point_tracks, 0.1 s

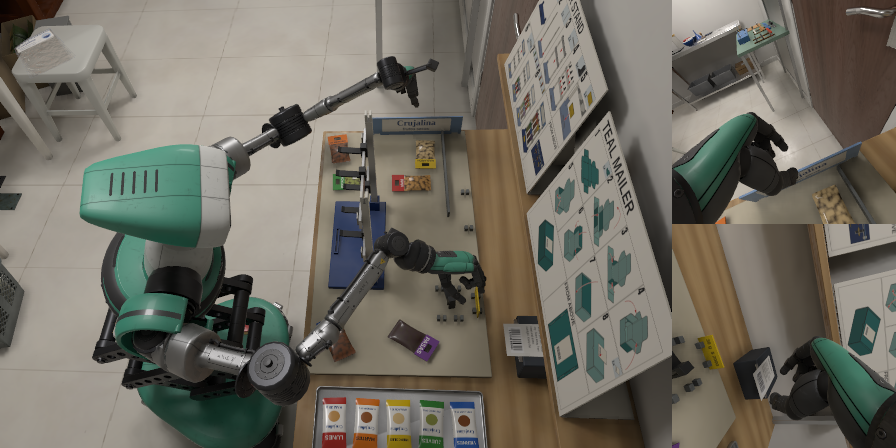R 289 148 1224, 46 82 35, 88 -48 -2, 17, tips 15 24 125, 15 69 125, 6 44 75, -10 40 66, -22 39 59. L 223 -354 1600, 37 54 76, -5 83 -56, 15, tips 15 -25 124, 15 -68 125, 6 -43 75, -10 -41 66, -21 -39 60. Base. Camera 2079, -7 -57 -82
0: (448.2, 246.9, 1.182)
1: (462.3, 296.2, 1.224)
2: (477.6, 287.8, 1.223)
3: (0.015, 0.024, 0.125)
4: (0.015, 0.069, 0.125)
5: (0.006, 0.044, 0.075)
6: (-0.010, 0.040, 0.066)
7: (-0.022, 0.039, 0.059)
10: (402.8, 64.6, 1.509)
11: (414.9, 101.1, 1.591)
12: (414.5, 92.2, 1.610)
13: (0.015, -0.025, 0.124)
14: (0.015, -0.068, 0.125)
15: (0.006, -0.043, 0.075)
16: (-0.010, -0.041, 0.066)
17: (-0.021, -0.039, 0.060)
base: (0.000, 0.000, 0.000)

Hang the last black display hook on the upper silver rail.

0: (451.1, 239.6, 1.210)
1: (457.1, 288.4, 1.259)
2: (472.7, 282.3, 1.259)
3: (0.015, 0.024, 0.124)
5: (0.006, 0.044, 0.074)
7: (-0.021, 0.039, 0.060)
10: (402.7, 64.6, 1.509)
11: (414.8, 101.1, 1.590)
12: (414.5, 92.2, 1.610)
15: (0.006, -0.043, 0.074)
17: (-0.022, -0.039, 0.060)
